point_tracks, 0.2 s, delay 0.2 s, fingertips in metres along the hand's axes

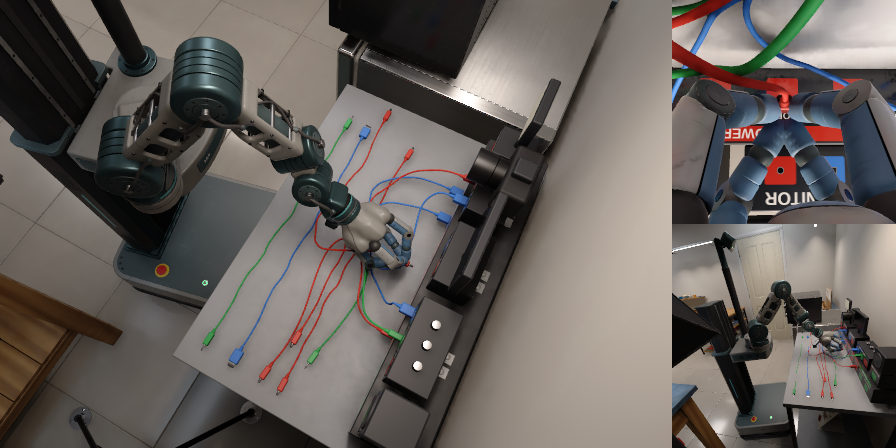R 137 71 1020, 69 57 45, 72 -61 -34, 5, tips 0 -16 155, 17 0 156, 0 8 152, -8 0 152. Base. Camera 1035, 2 -38 -93
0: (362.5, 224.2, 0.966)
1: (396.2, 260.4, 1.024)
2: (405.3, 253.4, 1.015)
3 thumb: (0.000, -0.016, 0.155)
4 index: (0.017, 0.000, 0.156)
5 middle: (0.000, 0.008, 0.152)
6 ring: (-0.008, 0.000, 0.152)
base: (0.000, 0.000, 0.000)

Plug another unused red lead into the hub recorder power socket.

0: (362.5, 224.2, 0.966)
1: (397.1, 259.7, 1.023)
2: (404.4, 254.1, 1.016)
3 thumb: (0.000, 0.017, 0.132)
4 index: (-0.031, 0.000, 0.115)
5 middle: (0.000, -0.028, 0.119)
6 ring: (0.028, 0.000, 0.118)
